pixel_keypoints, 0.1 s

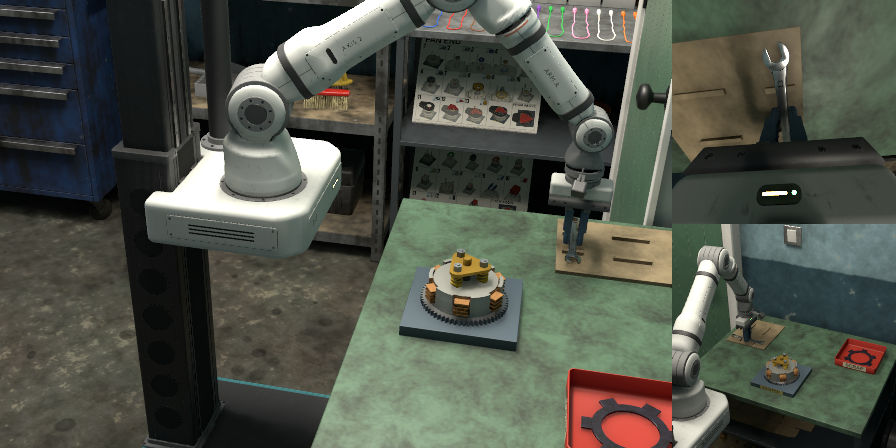R 452 25 1732, -1 87 49, -97 -14 21, 13. Base. Camera 890, 1 -87 -49

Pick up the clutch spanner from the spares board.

R745428497740513498730511497 B500500500
